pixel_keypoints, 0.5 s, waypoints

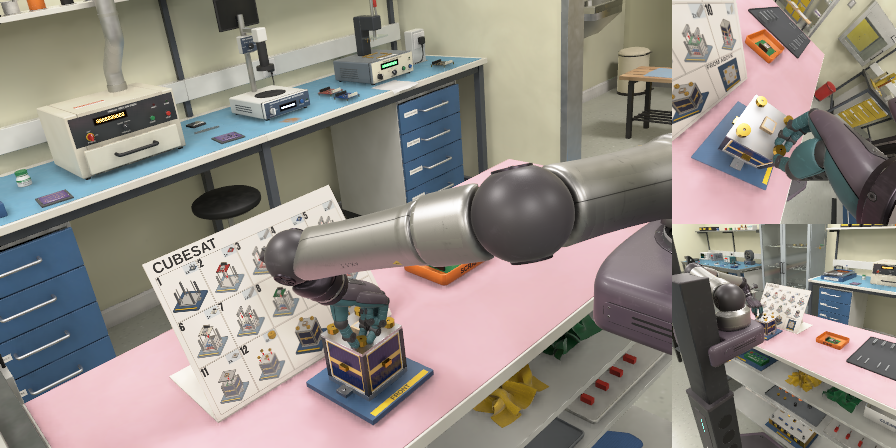R 41 187 1031, 14 90 41, 73 -37 57, 10, tips 16 33 124, 24 59 125, 6 58 125, -10 43 56, -22 41 51. Base. Camera 1585, -14 -90 -41

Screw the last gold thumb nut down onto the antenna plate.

R514574501518671507529665494t503522491i497486495m500491496r500499500l501500501 B500500500
